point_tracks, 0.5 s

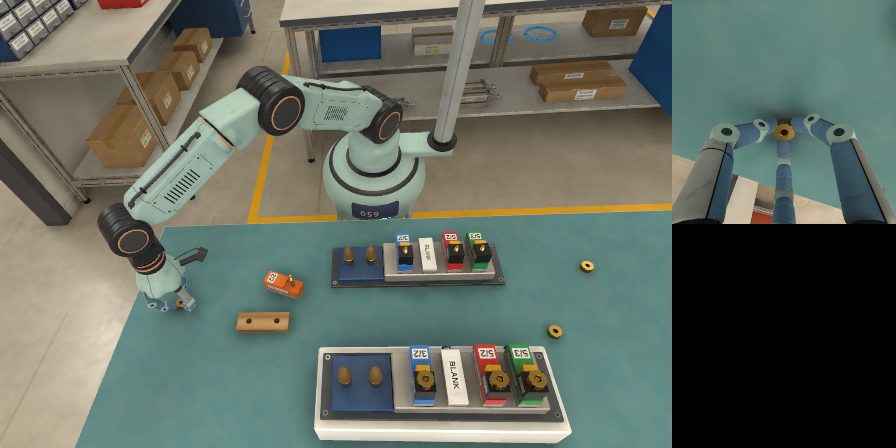R -347 173 871, 8 65 75, -4 76 -65, 19, tips 0 -17 146, 16 9 146, -15 9 147. Base. Camera 758, -8 -65 -76
0: (156.9, 270.5, 0.781)
1: (182.2, 292.9, 0.884)
2: (177.0, 308.4, 0.858)
3: (0.000, -0.017, 0.146)
4: (0.016, 0.009, 0.146)
5: (-0.015, 0.009, 0.147)
base: (0.000, 0.000, 0.000)

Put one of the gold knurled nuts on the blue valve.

0: (178.7, 247.7, 0.752)
1: (193.6, 282.0, 0.842)
2: (192.8, 291.0, 0.825)
3: (0.000, -0.009, 0.142)
4: (0.005, 0.002, 0.141)
5: (-0.003, 0.002, 0.141)
